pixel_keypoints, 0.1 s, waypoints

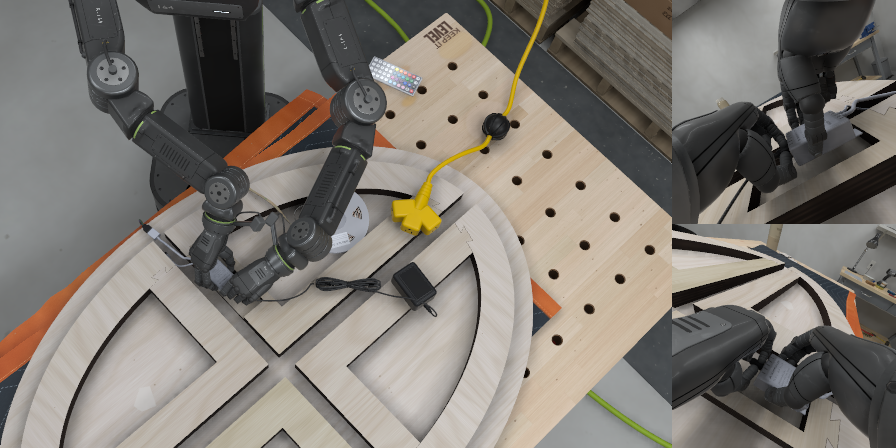R -227 104 1646, 18 58 79, -68 66 -33, 33, tips 13 16 105, 19 62 105, 4 61 105, -9 36 47, -18 35 42. L -212 133 1647, -54 43 72, 60 -40 69, 1, tips 13 -27 90, 16 -43 91, 6 -38 52, -8 -36 47, -18 -35 43. Camera 1643, 6 -38 -92

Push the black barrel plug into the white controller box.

R368527500393567498379587501t506523494i500488497m500491497r501499500l500500500 L421562500395595499389600502t504488495i503511492r500500500l500500501
